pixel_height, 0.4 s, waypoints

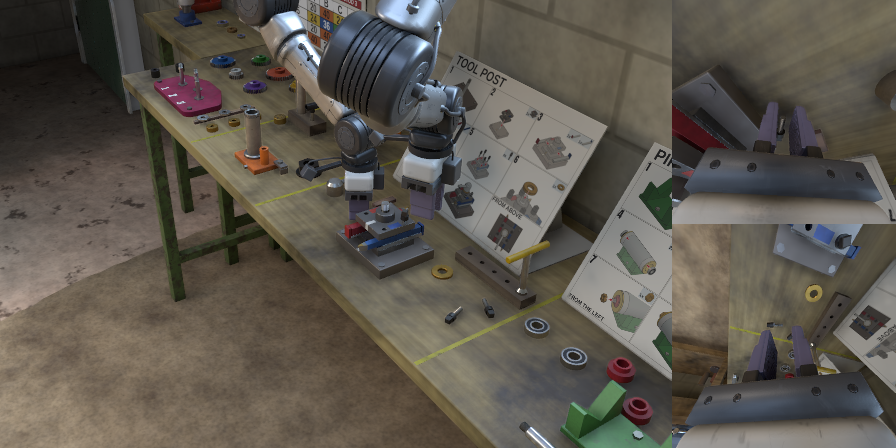R 143 639 1029, 0 100 0, 49 0 87, 22. L 40 792 1257, 0 100 0, 6 0 100, 18. Base. Camera 818, 0 55 84, 100 1 0

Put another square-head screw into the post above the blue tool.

R426204179 L358215014 B500500500
